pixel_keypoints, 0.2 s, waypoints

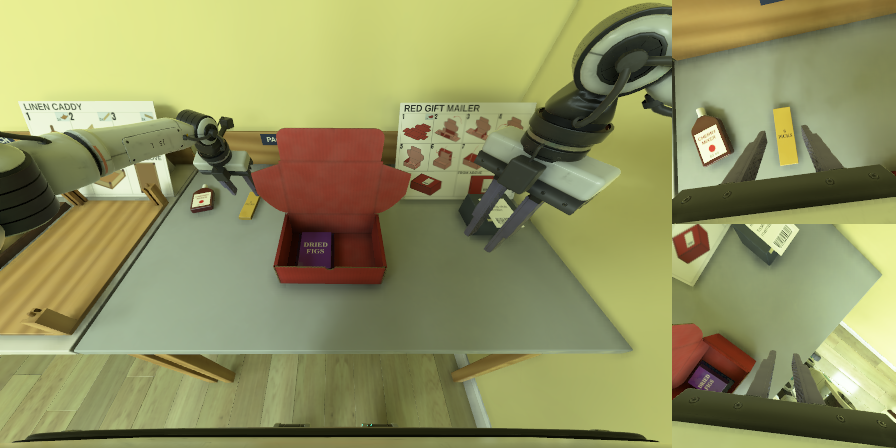R 256 21 391, 0 67 74, 50 64 -58, 30. L -288 -105 712, 1 38 93, 100 4 -3, 64. Base. Head 0 48. Camera 527, 0 -67 -74

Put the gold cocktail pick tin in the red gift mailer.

R688432501 L396427537425459531400457532 B500500500 E500500
